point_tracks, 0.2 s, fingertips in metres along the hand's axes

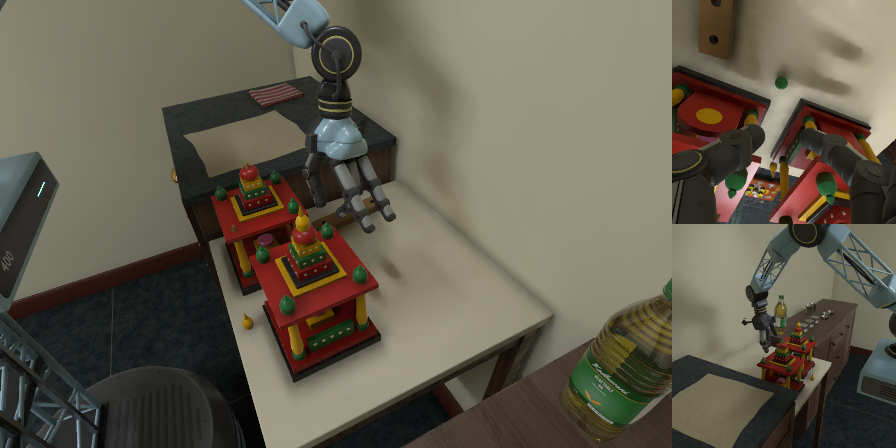R -8 -43 742, -4 87 50, 72 37 -59, 35, tips 0 -32 176, 30 122 160, 0 26 178, -30 121 161. Base. Camera 1364, -7 -77 -63
0: (332.9, 144.4, 0.682)
1: (321.4, 197.5, 0.758)
2: (340.6, 206.6, 0.726)
3 thumb: (0.000, -0.032, 0.176)
4 index: (0.030, 0.122, 0.160)
5 middle: (0.000, 0.026, 0.178)
6 ring: (-0.030, 0.121, 0.161)
base: (0.000, 0.000, 0.000)

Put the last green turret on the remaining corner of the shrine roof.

0: (333.7, 156.8, 0.699)
1: (322.8, 207.7, 0.774)
2: (341.3, 216.7, 0.743)
3 thumb: (0.000, -0.029, 0.176)
4 index: (0.030, 0.127, 0.156)
5 middle: (0.000, 0.028, 0.178)
6 ring: (-0.030, 0.126, 0.157)
